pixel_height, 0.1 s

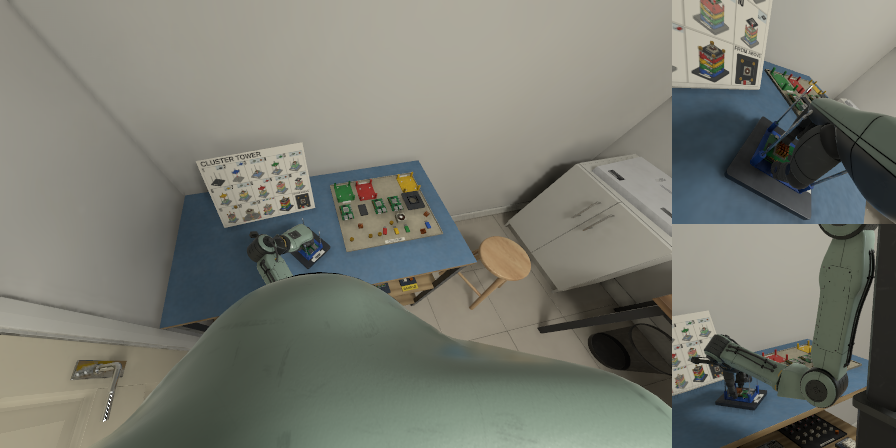R -138 832 426, 9 99 10, 68 -13 72, 16, tips 19 32 148, 20 82 150, 8 54 76, -14 52 67. Base. Camera 871, 0 85 53, 100 0 0

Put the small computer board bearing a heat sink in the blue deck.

R303245018497500500485t504527491i504472491m500500500r500500500 B500500500
